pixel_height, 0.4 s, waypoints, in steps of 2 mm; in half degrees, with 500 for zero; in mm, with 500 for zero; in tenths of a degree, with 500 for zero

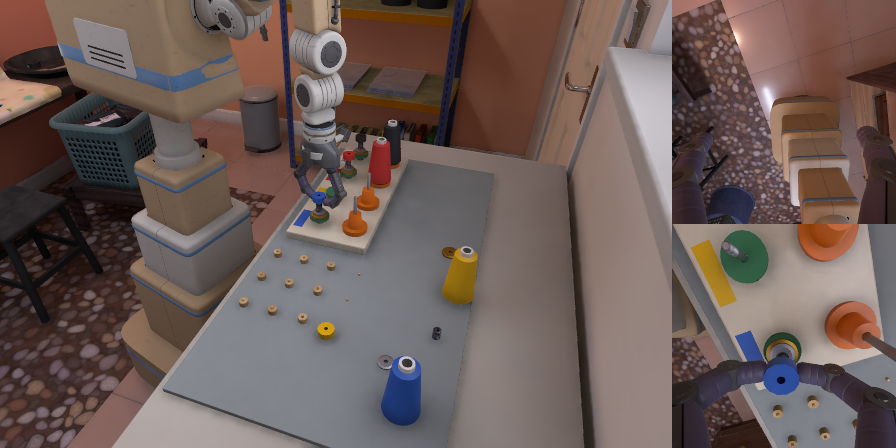R -32 543 795, -1 100 0, 74 1 -67, 20, tips 0 -20 130, 0 16 130. L -286 423 1596, 0 100 0, 82 0 -57, 126, tips 0 75 146, 0 -74 147. Base. Camera 1480, 0 60 80, 100 0 0

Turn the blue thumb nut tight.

R319202468500482499505t500497500i500503500 L247032528 B500500500
